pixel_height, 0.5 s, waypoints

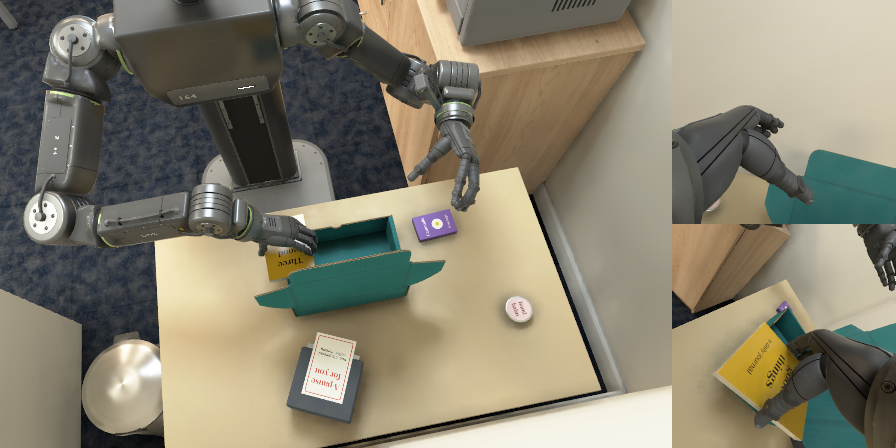R -128 932 353, 7 98 -20, 97 -2 23, 81, tips 13 -11 103, 18 89 104, 4 89 105, -10 89 102, -24 82 89. L 133 742 377, -56 39 -73, -61 40 68, 81, tips 13 10 103, 18 -89 104, 3 -89 105, -11 -90 102, -24 -88 86. Base. Camera 1051, -3 92 39, 100 3 0

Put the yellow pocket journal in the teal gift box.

R325259102505505500491t499531504i500483504m500490501r499496501l500500500 L434187309500500500500 B500500500
